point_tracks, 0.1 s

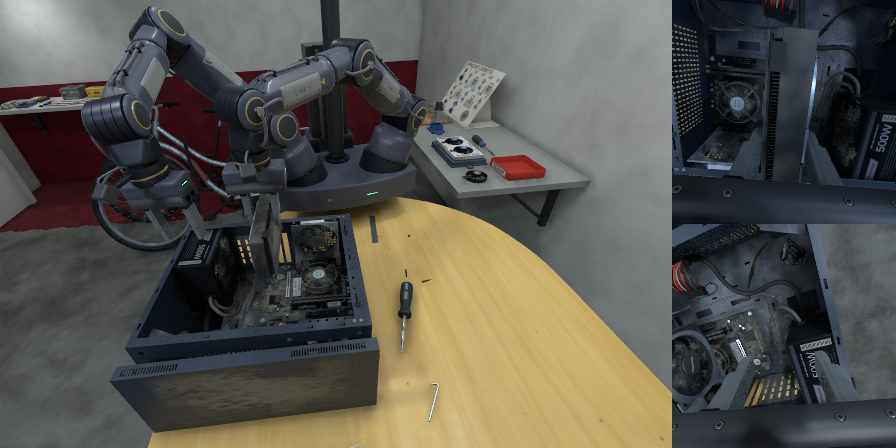R -296 17 619, 17 79 59, -97 5 22, 63. L -148 -11 657, 4 82 58, -100 8 -4, 39. Base. Camera 633, -5 -81 -58
0: (151.6, 177.7, 0.548)
1: (201.8, 230.5, 0.609)
2: (165.0, 232.4, 0.628)
10: (252.7, 164.1, 0.588)
11: (249.3, 218.7, 0.656)
12: (278.0, 216.5, 0.658)
base: (0.000, 0.000, 0.000)

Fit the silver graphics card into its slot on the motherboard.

0: (128.3, 182.8, 0.543)
1: (176.9, 237.8, 0.606)
2: (138.9, 237.0, 0.620)
10: (255.0, 175.5, 0.604)
11: (260.7, 227.0, 0.672)
12: (270.2, 226.2, 0.673)
